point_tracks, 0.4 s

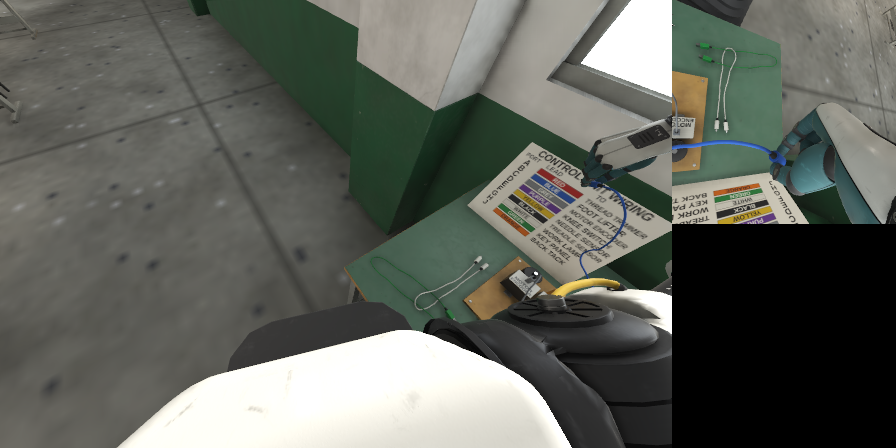R 605 -100 526, 23 43 87, -97 11 20, 3, tips 15 34 124, 16 60 125, 7 45 63, -10 43 56, -22 41 52. Base. Head -12 57. Camera 782, 0 -54 -84
0: (642.2, 142.7, 0.421)
1: (598.6, 179.8, 0.524)
2: (586.9, 181.3, 0.528)
3: (0.015, 0.034, 0.124)
4: (0.016, 0.060, 0.125)
5: (0.007, 0.045, 0.063)
6: (-0.010, 0.043, 0.056)
7: (-0.022, 0.041, 0.052)
base: (0.000, 0.000, 0.000)
head: (-0.215, 1.002)

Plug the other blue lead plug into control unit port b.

0: (618.3, 162.4, 0.440)
1: (592.7, 205.4, 0.521)
2: (582.5, 207.1, 0.525)
3: (0.015, 0.042, 0.122)
4: (0.017, 0.051, 0.123)
6: (-0.011, 0.042, 0.056)
7: (-0.021, 0.041, 0.052)
